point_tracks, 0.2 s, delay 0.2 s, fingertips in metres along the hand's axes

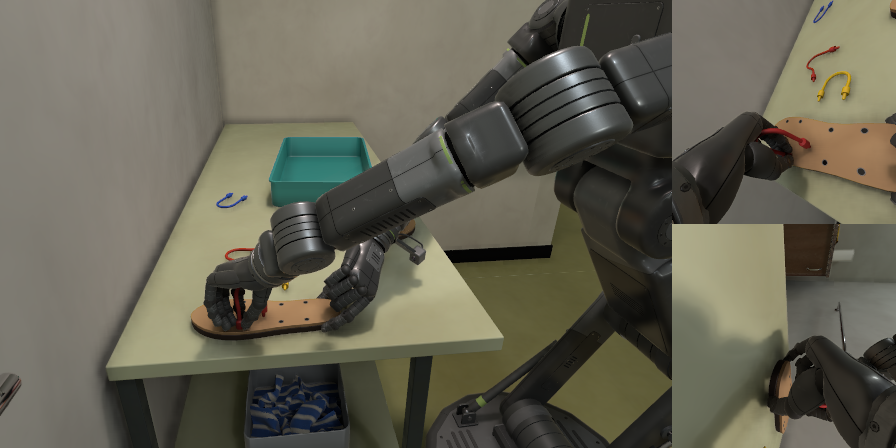R -17 144 735, -76 62 17, 15 42 -89, 37, tips 15 13 124, 15 85 126, 6 46 63, -10 43 56, -22 42 51. L -144 146 681, -18 89 42, 75 40 -53, 2, tips 15 -39 124, 20 -56 125, 4 -57 126, -12 -50 122, -27 -52 109. Base. Camera 454, 1 -91 -42
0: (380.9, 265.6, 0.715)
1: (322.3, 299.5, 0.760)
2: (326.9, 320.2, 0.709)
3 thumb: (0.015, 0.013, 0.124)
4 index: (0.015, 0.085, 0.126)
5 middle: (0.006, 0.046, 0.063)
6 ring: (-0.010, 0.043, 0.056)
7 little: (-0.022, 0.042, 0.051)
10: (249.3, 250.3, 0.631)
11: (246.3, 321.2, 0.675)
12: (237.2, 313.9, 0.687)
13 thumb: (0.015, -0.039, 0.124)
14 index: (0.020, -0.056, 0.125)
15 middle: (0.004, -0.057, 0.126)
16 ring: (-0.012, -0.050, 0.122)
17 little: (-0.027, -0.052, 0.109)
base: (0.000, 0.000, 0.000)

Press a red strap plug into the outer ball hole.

0: (380.8, 265.6, 0.714)
1: (322.6, 302.4, 0.752)
2: (326.2, 317.7, 0.715)
3 thumb: (0.017, 0.032, 0.122)
4 index: (0.017, 0.064, 0.124)
5 middle: (0.007, 0.046, 0.062)
6 ring: (-0.010, 0.043, 0.055)
7 little: (-0.021, 0.042, 0.051)
10: (250.4, 254.2, 0.634)
11: (247.8, 324.3, 0.680)
12: (239.7, 317.7, 0.690)
13 thumb: (0.017, -0.059, 0.116)
14 index: (0.020, -0.047, 0.122)
15 middle: (0.004, -0.049, 0.123)
16 ring: (-0.012, -0.051, 0.122)
17 little: (-0.028, -0.053, 0.109)
